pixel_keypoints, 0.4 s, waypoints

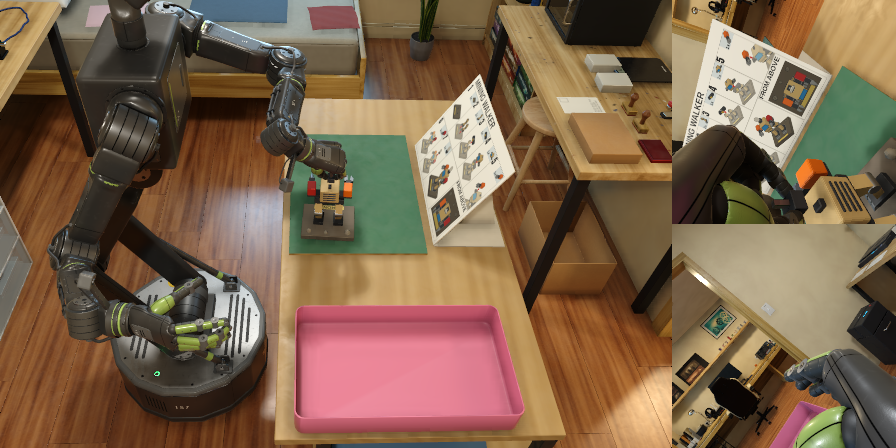R -225 140 1058, 85 -38 37, 52 56 -64, 96, tips 15 -12 123, 21 106 124, 4 106 125, -13 107 122, -28 104 102. L -13 -117 1469, 3 27 96, -100 -3 4, 4, tips 15 -34 123, 16 -61 124, 7 -45 63, -10 -42 56, -22 -42 51. Base. Camera 1963, 4 -70 -72

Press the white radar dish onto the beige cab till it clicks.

R308661500361586500386649500 L492403501490429501497430501t504471487i506529486m500500500r500500500l501501501 B500500500
